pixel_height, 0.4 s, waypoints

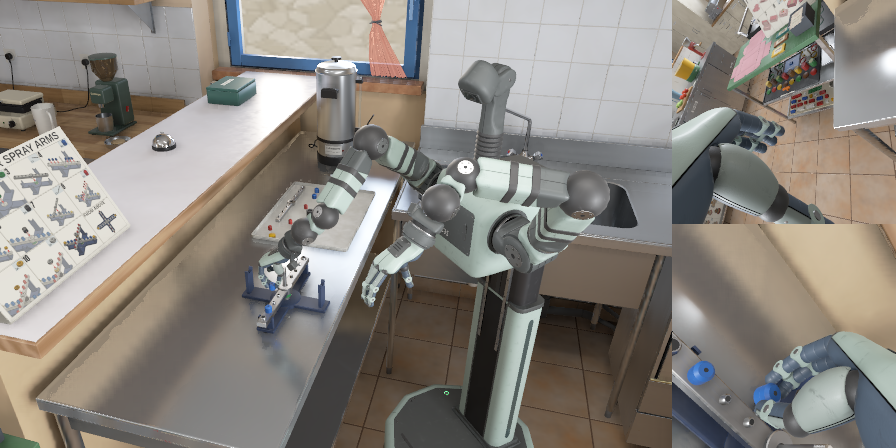R -176 896 1271, 1 100 1, -95 0 30, 12, tips 13 25 104, 20 51 105, 5 49 105, -8 36 47. L 102 651 902, 0 100 0, 90 0 43, 81, tips 13 10 103, 18 -89 104, 3 -89 105, -11 -90 102. Base. Camera 1005, 0 49 87, 100 0 0

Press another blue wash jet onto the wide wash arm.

R272288097500500500488t500509498i500497499m500495498r500500500 L387289354500500500500
